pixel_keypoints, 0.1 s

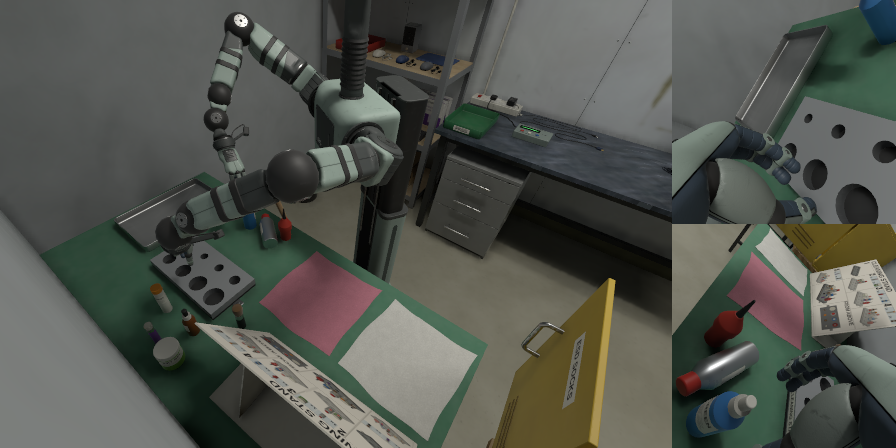R -303 -125 1039, -4 73 69, 50 61 -61, 64, tips 12 1 105, 20 78 105, 5 78 105, -8 34 56. L -385 87 853, -4 73 68, 60 56 -57, 22, tips 13 -22 104, 20 -56 105, 5 -57 106, -8 -34 56. Base. Camera 801, 4 -73 -68

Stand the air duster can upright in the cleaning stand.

R402395496402433498415457495t500500500i500500499m500500500r500500500 L338498500356558497348540502t500500500i500500500r500500500 B500500500
